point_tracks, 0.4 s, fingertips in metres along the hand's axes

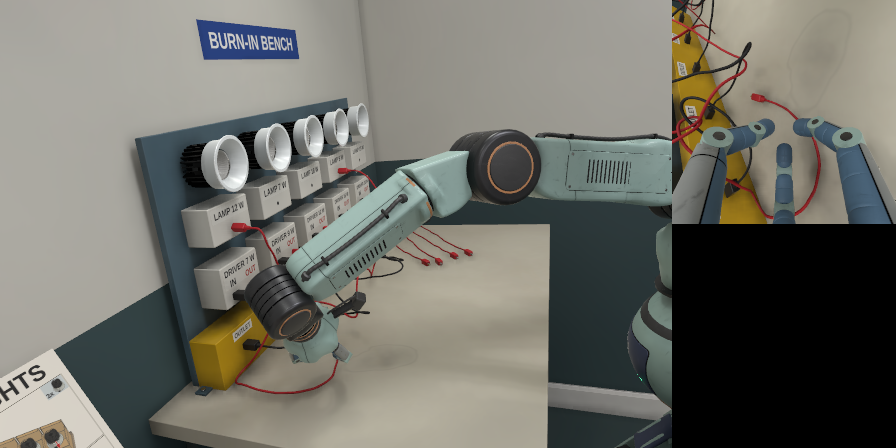R -16 216 860, 23 45 86, -4 89 -46, 24, tips 0 -20 147, 17 10 146, -17 10 146. Base. Camera 1298, -13 -95 -27
0: (307.0, 327.7, 0.757)
1: (326.5, 333.7, 0.870)
2: (325.3, 358.6, 0.850)
3 thumb: (0.000, -0.020, 0.147)
4 index: (0.017, 0.010, 0.146)
5 middle: (-0.017, 0.010, 0.146)
base: (0.000, 0.000, 0.000)

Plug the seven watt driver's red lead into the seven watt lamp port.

0: (316.6, 328.0, 0.800)
1: (334.1, 333.6, 0.913)
2: (333.1, 357.4, 0.893)
3 thumb: (0.000, -0.020, 0.146)
